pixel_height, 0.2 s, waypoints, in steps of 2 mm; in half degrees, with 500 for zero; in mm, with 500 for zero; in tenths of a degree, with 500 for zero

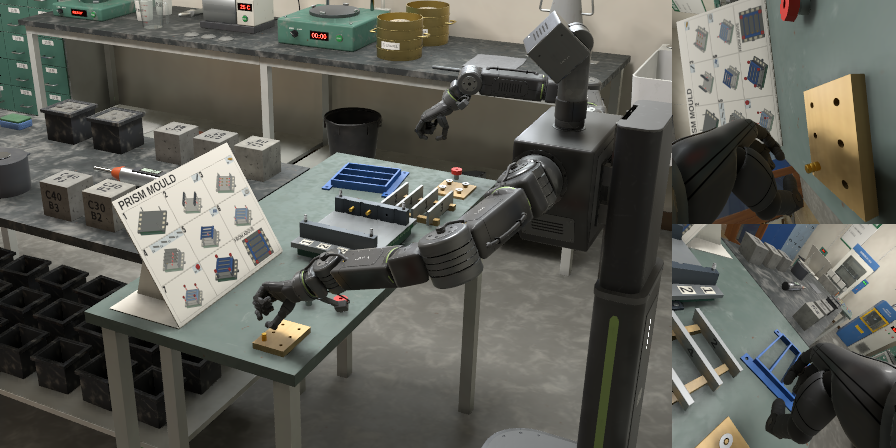R 259 859 2470, 0 100 0, -97 0 24, 11, tips 14 23 91, 14 56 91, 6 37 63, -8 34 56, -18 32 50. L -161 965 1655, -62 68 -38, 52 0 -86, 11, tips 15 -23 91, 15 -56 92, 6 -37 62, -8 -34 55, -18 -33 50. Base. Camera 1815, 0 41 91, 100 1 0

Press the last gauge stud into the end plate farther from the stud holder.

R431140478500500500501t501500500i500499501m500500499r500500500l500500500 L259327422499501502499t499501500i500500500m500500500l500500500 B500500500
